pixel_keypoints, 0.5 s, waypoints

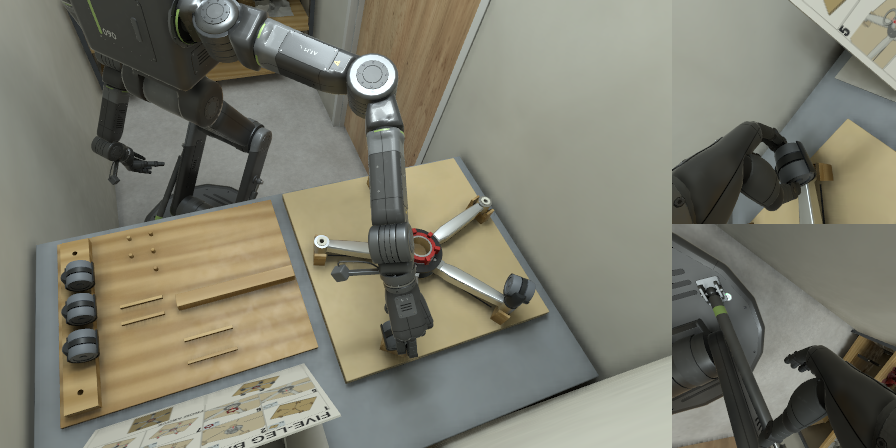R -677 -212 1587, 70 4 71, -71 12 70, 96, tips 15 -12 123, 21 106 124, 4 106 125, -12 107 122, -28 104 102. L 131 220 860, 13 49 86, -22 -83 51, 44, tips 16 -16 124, 24 -76 126, 7 -76 126, -10 -43 56, -22 -42 51. Base. Camera 1776, 11 -54 -84

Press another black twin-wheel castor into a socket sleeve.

R285407500t500500500i500500500m500500500r500500500l500500500 L563632497558633501569686494t500507499i500493499m500493499r500501501l500501501 B500500500
